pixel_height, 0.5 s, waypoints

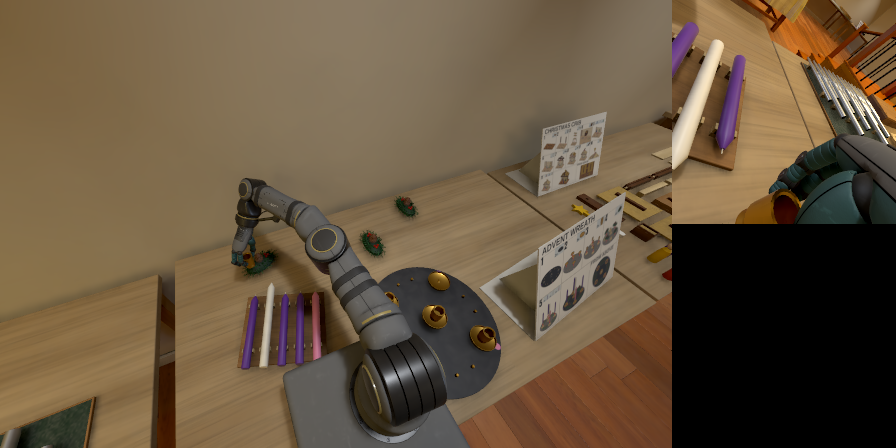R -269 659 452, -1 100 1, -46 0 -89, 24, tips 12 22 104, 18 58 105, 3 59 105. Base. Head -22 48. Camera 766, 0 74 67, 100 0 0

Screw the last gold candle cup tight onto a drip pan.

R299257117500409499485t501514496i499490498m500496499 B500500500
